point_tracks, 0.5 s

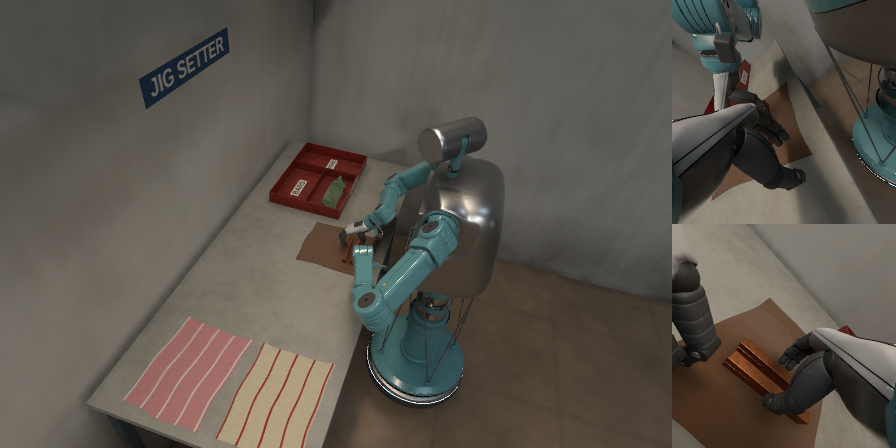R 68 90 1811, -7 75 66, -96 -22 15, 51, tips 15 13 124, 21 80 125, 4 80 125. L 103 185 1691, -6 75 66, -9 65 -75, 50, tips 15 -14 125, 21 -79 125, 5 -80 126. Base. Camera 1292, 6 -75 -66
0: (354.1, 223.2, 1.732)
1: (359.8, 246.8, 1.806)
2: (343.0, 242.9, 1.816)
3: (0.015, 0.013, 0.124)
4: (0.021, 0.080, 0.125)
5: (0.004, 0.080, 0.125)
10: (365.1, 248.8, 1.612)
11: (361.3, 277.8, 1.665)
12: (362.1, 264.4, 1.718)
13: (0.015, -0.014, 0.125)
14: (0.021, -0.079, 0.125)
15: (0.005, -0.080, 0.126)
base: (0.000, 0.000, 0.000)

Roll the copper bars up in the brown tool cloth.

0: (356.4, 220.0, 1.734)
1: (362.2, 243.0, 1.811)
2: (345.3, 240.7, 1.815)
3: (0.015, 0.014, 0.124)
10: (365.0, 248.6, 1.613)
11: (361.2, 277.6, 1.665)
12: (362.2, 264.1, 1.719)
